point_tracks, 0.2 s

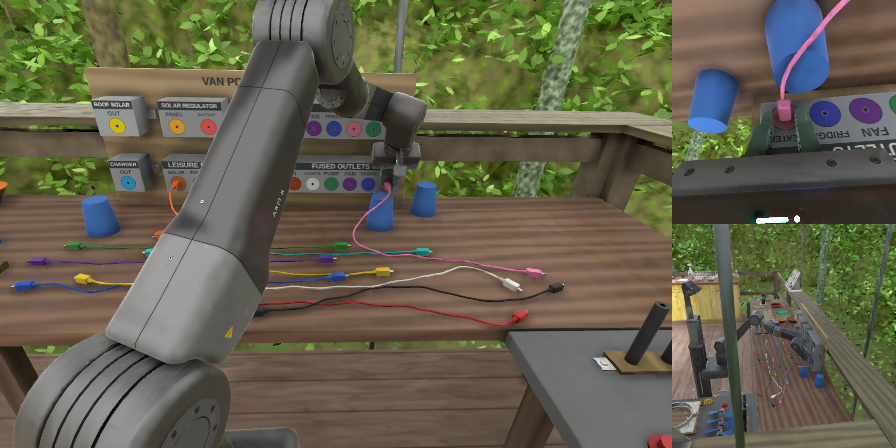R 142 -117 943, -3 51 86, -100 -1 -4, 24. Base. Camera 443, 2 -89 -46
0: (396.2, 148.3, 0.840)
1: (396.2, 179.5, 0.944)
2: (379.8, 179.3, 0.942)
base: (0.000, 0.000, 0.000)

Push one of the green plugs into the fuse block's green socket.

0: (395.3, 142.2, 0.820)
1: (397.8, 175.1, 0.922)
2: (380.8, 174.4, 0.924)
base: (0.000, 0.000, 0.001)
